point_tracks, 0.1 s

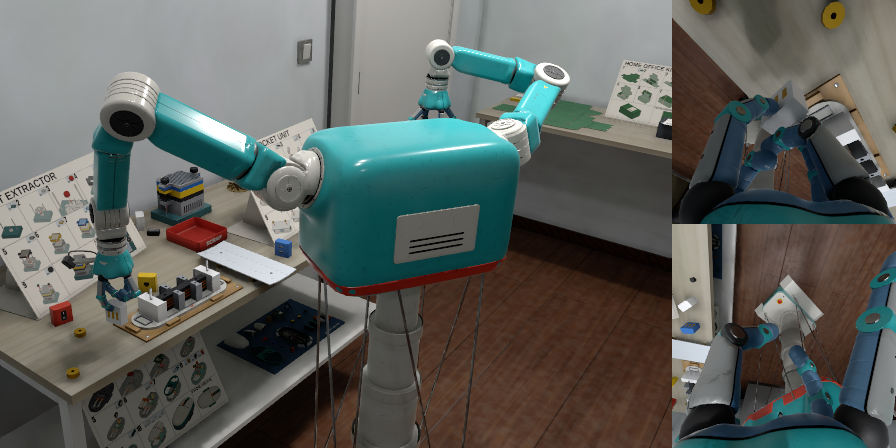R 257 -240 1890, -4 91 42, 41 39 -82, 19, tips 0 -16 123, 93 0 111, 0 16 123, -96 0 108. L -475 169 1519, -6 91 40, -89 -23 39, 0, tips 0 -18 98, 16 0 124, 0 -19 87, -17 0 124. Base. Camera 912, 4 -91 -41
0: (434.9, 89.7, 1.840)
1: (426.8, 131.7, 1.906)
2: (434.3, 135.9, 1.874)
3: (0.000, -0.016, 0.123)
4: (0.093, 0.000, 0.111)
5: (0.000, 0.016, 0.123)
6: (-0.096, 0.000, 0.108)
10: (111.5, 251.4, 1.472)
11: (111.5, 300.1, 1.523)
12: (118.6, 302.6, 1.516)
13: (0.000, -0.018, 0.098)
14: (0.016, 0.000, 0.124)
15: (0.000, -0.019, 0.087)
16: (-0.017, 0.000, 0.124)
base: (0.000, 0.000, 0.000)

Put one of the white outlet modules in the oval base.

0: (434.9, 89.7, 1.840)
1: (426.7, 131.7, 1.906)
2: (434.3, 135.9, 1.874)
4: (0.096, 0.000, 0.108)
6: (-0.096, 0.000, 0.109)
10: (120.9, 234.7, 1.481)
11: (121.8, 283.3, 1.534)
12: (126.5, 286.8, 1.521)
13: (0.000, -0.022, 0.090)
14: (0.008, 0.000, 0.121)
15: (0.000, -0.019, 0.091)
16: (-0.011, 0.000, 0.122)
